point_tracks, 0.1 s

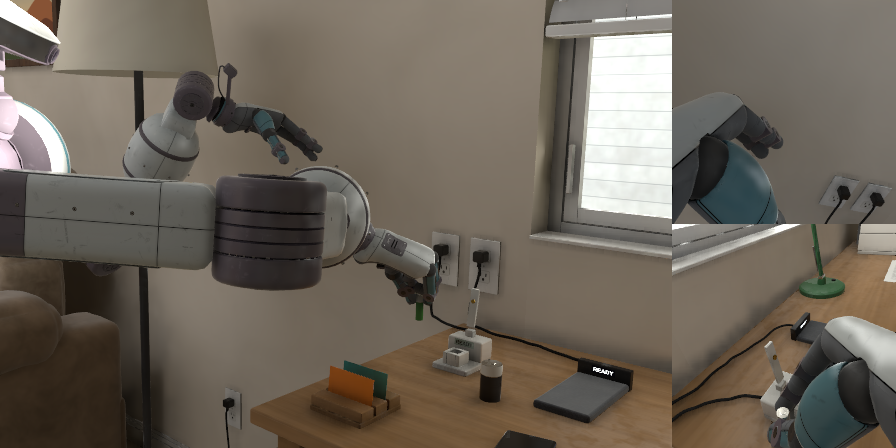R 151 132 1271, 25 72 64, 89 8 -44, 0, tips 21 43 153, 24 72 155, 9 55 82. L -81 -154 1522, 70 70 -18, -43 21 -88, 119, tips 21 13 152, 30 -130 154, 6 -130 154. Camera 450, 2 -99 -16
0: (405.7, 249.5, 1.194)
1: (413.0, 294.9, 1.275)
2: (423.4, 296.3, 1.267)
3: (0.021, 0.043, 0.153)
4: (0.024, 0.072, 0.155)
5: (0.009, 0.055, 0.082)
10: (260.2, 115.2, 1.544)
11: (281.8, 156.1, 1.461)
12: (312.4, 148.5, 1.584)
13: (0.021, 0.013, 0.152)
14: (0.030, -0.130, 0.154)
15: (0.006, -0.130, 0.154)

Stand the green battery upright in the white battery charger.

0: (431.3, 252.4, 1.158)
1: (431.5, 298.4, 1.243)
2: (442.7, 299.5, 1.236)
3: (0.022, 0.050, 0.151)
4: (0.025, 0.065, 0.153)
5: (0.009, 0.056, 0.080)
10: (260.5, 115.2, 1.543)
11: (282.0, 156.2, 1.461)
12: (312.6, 148.6, 1.583)
